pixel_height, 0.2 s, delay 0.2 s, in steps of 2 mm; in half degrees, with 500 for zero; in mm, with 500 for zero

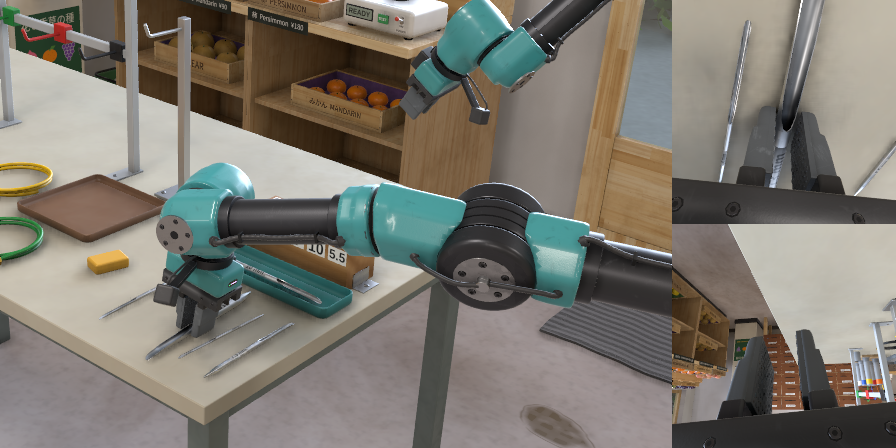R 173 569 1684, -41 82 41, -60 9 -79, 22. L -144 745 1233, -14 99 6, -82 -15 55, 17. Camera 1560, 3 43 90, 100 -6 0

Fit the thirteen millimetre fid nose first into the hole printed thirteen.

R415103496 L195317409500500500483
